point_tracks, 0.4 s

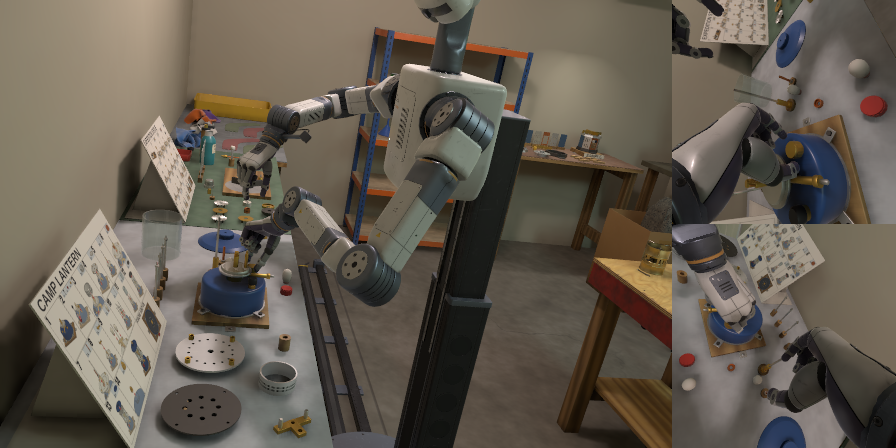R -220 -82 1595, -12 94 31, -61 18 -77, 29, tips 15 17 124, 15 77 126, 6 44 74, -10 40 66, -22 39 60. L -208 95 1480, -44 89 11, 52 35 -78, 24, tips 15 -20 125, 15 -74 125, 6 -44 74, -10 -40 66, -22 -39 60. Base. Camera 1538, 15 -93 -33
0: (257.5, 149.4, 1.557)
1: (260.2, 191.6, 1.614)
2: (247.3, 194.0, 1.576)
3: (0.015, 0.017, 0.124)
4: (0.015, 0.077, 0.126)
5: (0.006, 0.044, 0.074)
6: (-0.010, 0.040, 0.066)
7: (-0.022, 0.039, 0.060)
10: (272.8, 218.4, 1.467)
11: (255.9, 264.4, 1.463)
12: (248.8, 257.4, 1.497)
13: (0.015, -0.020, 0.125)
14: (0.015, -0.074, 0.125)
15: (0.006, -0.044, 0.074)
16: (-0.010, -0.040, 0.066)
17: (-0.022, -0.039, 0.060)
base: (0.000, 0.000, 0.000)

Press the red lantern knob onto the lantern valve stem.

0: (266.8, 183.7, 1.562)
1: (276.2, 227.0, 1.598)
2: (261.1, 229.5, 1.563)
3: (0.015, 0.016, 0.125)
4: (0.015, 0.079, 0.126)
7: (-0.021, 0.039, 0.060)
10: (272.1, 191.1, 1.383)
11: (259.9, 241.6, 1.383)
12: (249.8, 234.3, 1.418)
13: (0.015, -0.017, 0.125)
14: (0.015, -0.077, 0.125)
17: (-0.021, -0.039, 0.060)
